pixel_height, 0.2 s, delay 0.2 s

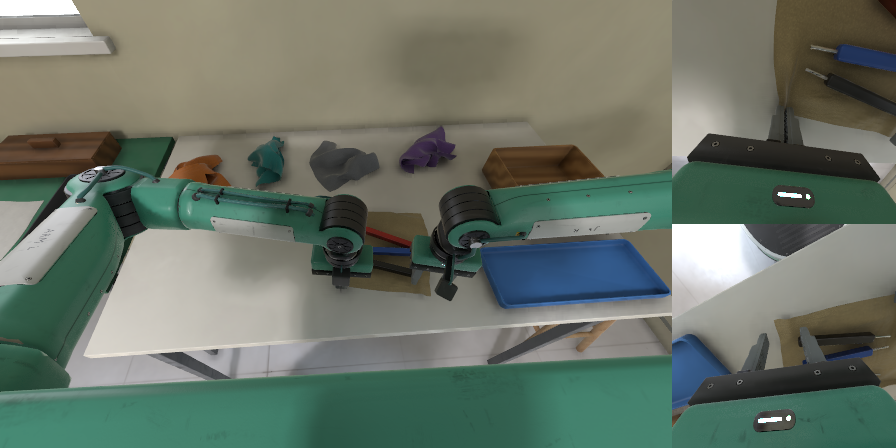R 191 530 254, 0 100 0, -99 0 17, 47. L 11 557 262, -1 100 0, 100 0 -7, 2. Head -3 53. Camera 571, 0 80 60, 100 0 0

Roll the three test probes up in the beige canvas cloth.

R435267054500534500516 L340282010500500500503
